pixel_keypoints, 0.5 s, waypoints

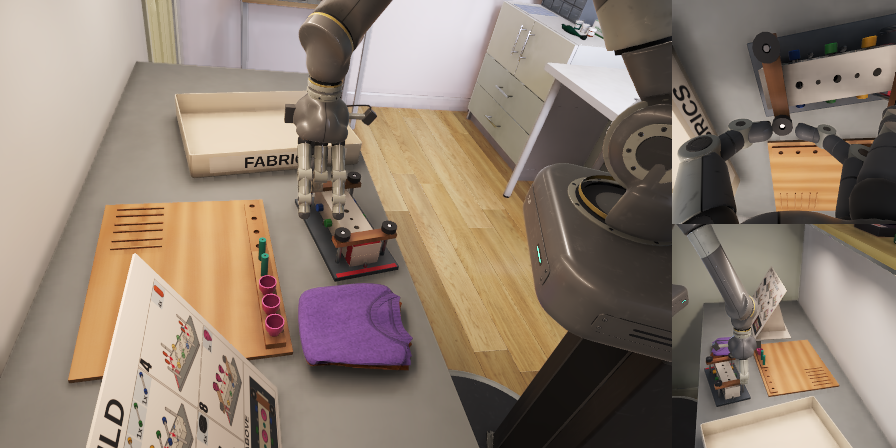R -46 -90 905, -14 77 63, 15 64 -75, 27, tips 0 -26 158, 30 124 157, 0 24 161, -30 124 157. Camera 588, 14 -77 -62

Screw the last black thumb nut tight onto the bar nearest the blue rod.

R483349501468423493484439508t500500500i500500500m500500500r500500500
